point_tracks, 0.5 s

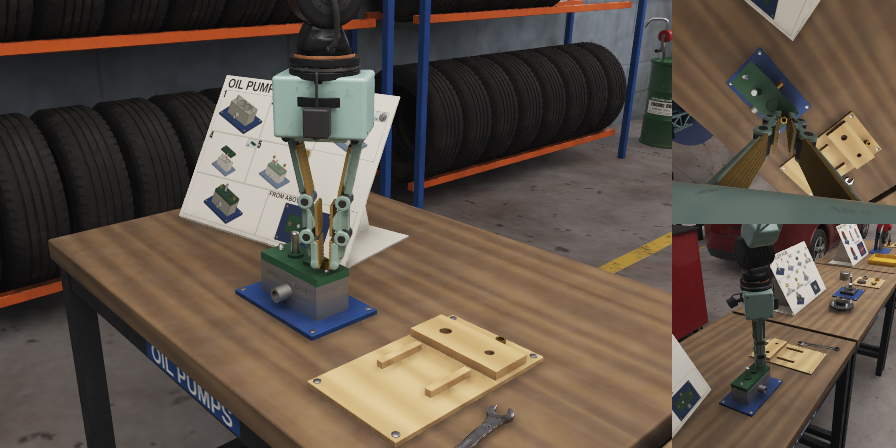R -13 35 956, 0 94 34, 98 6 -17, 12. Base. Camera 467, -1 -94 -34
0: (324.5, 164.1, 0.915)
1: (314.0, 247.9, 0.959)
2: (336.7, 249.4, 0.954)
base: (0.000, 0.000, 0.000)

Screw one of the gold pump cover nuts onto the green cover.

0: (323.9, 165.5, 0.916)
1: (321.6, 247.6, 0.965)
2: (329.1, 252.2, 0.949)
